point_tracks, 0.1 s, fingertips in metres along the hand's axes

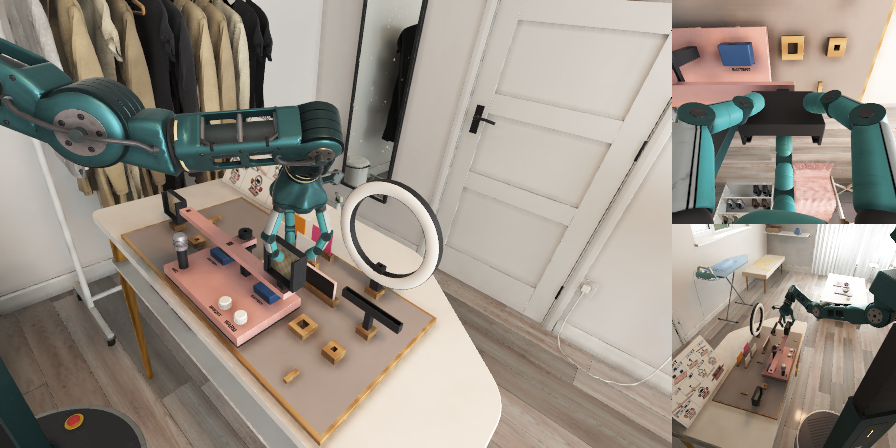R -77 43 632, -14 86 49, 29 51 -81, 45, tips 0 -31 152, 26 15 152, -27 16 153. Base. Camera 595, 11 -85 -51
0: (298.2, 186.1, 0.573)
1: (289.1, 236.7, 0.658)
2: (295.9, 257.0, 0.605)
3 thumb: (0.000, -0.031, 0.152)
4 index: (0.026, 0.015, 0.152)
5 middle: (-0.027, 0.016, 0.153)
base: (0.000, 0.000, 0.000)

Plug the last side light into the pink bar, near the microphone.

0: (298.3, 184.9, 0.572)
1: (289.2, 235.8, 0.657)
2: (295.9, 255.8, 0.605)
3 thumb: (0.000, -0.030, 0.152)
5 middle: (-0.027, 0.015, 0.153)
